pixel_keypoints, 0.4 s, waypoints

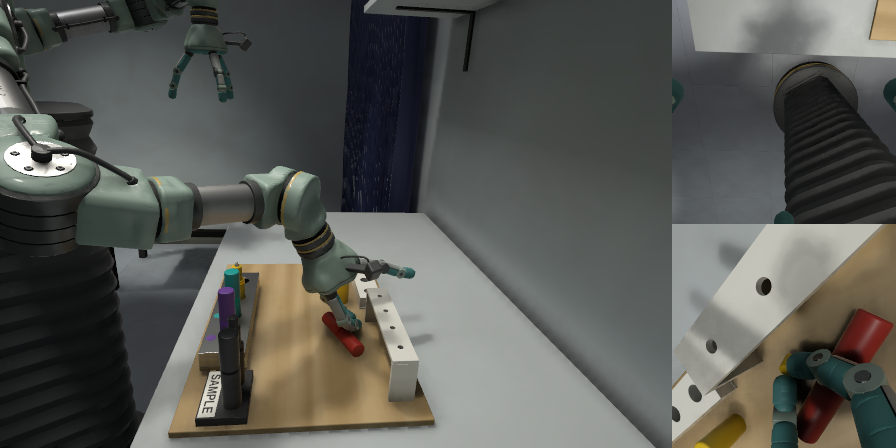R 33 153 667, 41 80 45, -85 51 -15, 75, tips 0 -113 126, 9 6 145, -11 7 146. L -303 -308 964, -4 94 33, 61 29 -74, 142, tips 0 82 147, 71 -41 147, -71 -41 147. Base. Camera 400, 4 -94 -33

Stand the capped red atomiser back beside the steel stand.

R455547523512603524460653521t500497496i510505504m498499501 L370224500386308500361303500 B500500500
